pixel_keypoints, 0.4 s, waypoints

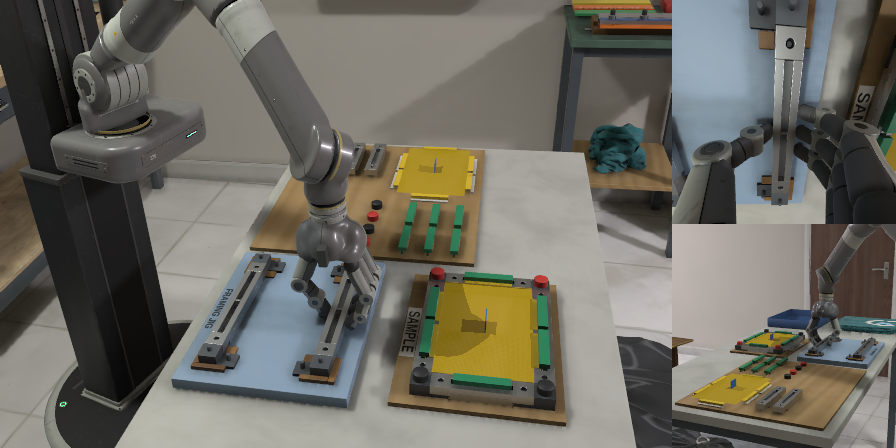R 5 138 1224, 10 86 50, 97 2 -23, 28, tips 0 -26 175, 30 25 178, 0 25 178, -30 25 177. Camera 782, -5 -86 -50

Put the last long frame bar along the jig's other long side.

R494509490486600491517602490t500497500i500502500m500502500r500502500
